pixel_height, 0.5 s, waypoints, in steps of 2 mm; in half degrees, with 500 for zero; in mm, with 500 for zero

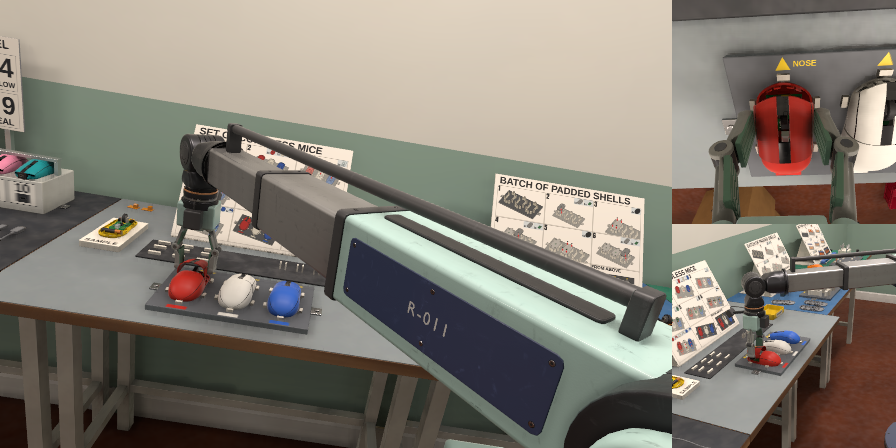R -219 425 851, 0 100 0, 100 0 -3, 53. Camera 1275, 5 33 94, 99 -16 0

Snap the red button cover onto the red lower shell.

R194276410500500500490
